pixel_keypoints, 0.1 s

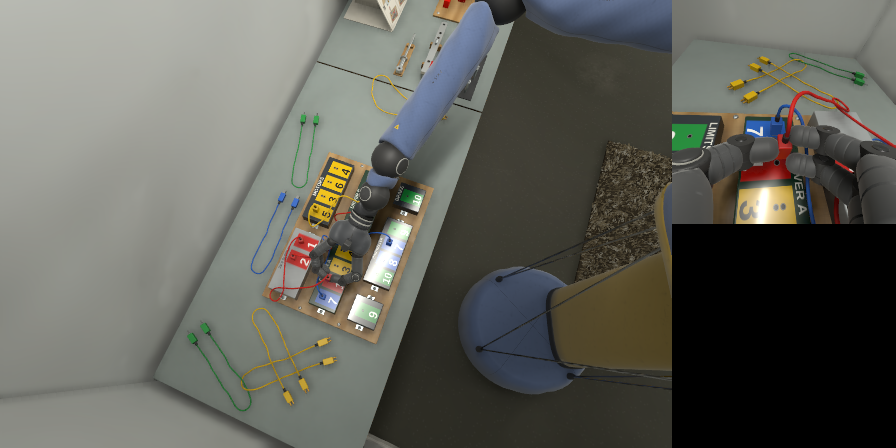R -22 146 1076, -44 82 36, -86 -50 10, 6, tips 0 -16 159, 15 13 161, -15 13 161. Base. Camera 2005, -5 -32 -95

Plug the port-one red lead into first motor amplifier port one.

R511525506494581505489576505t500519488i500484490m500484490 B500500500
